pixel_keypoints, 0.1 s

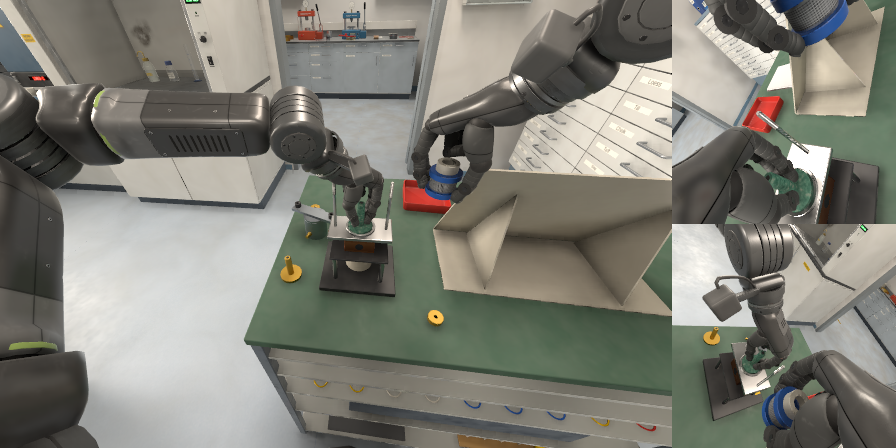R 146 -54 346, 3 75 66, -58 -52 62, 34, tips 16 21 124, 24 70 126, 6 71 125, -10 43 56, -22 42 51. L 48 -12 481, 2 75 66, -79 42 -45, 7, tips 15 -34 124, 24 -55 126, 6 -56 125, -10 -40 66, -21 -39 59. Base. Head 18 37. Camera 464, -2 -75 -66

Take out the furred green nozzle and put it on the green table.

R632297499616449513592431486t501511498i499494499m500496499r500500500l501500500 L527403500520492503528486497t501489497i499506499m500504498r500500497l501500497
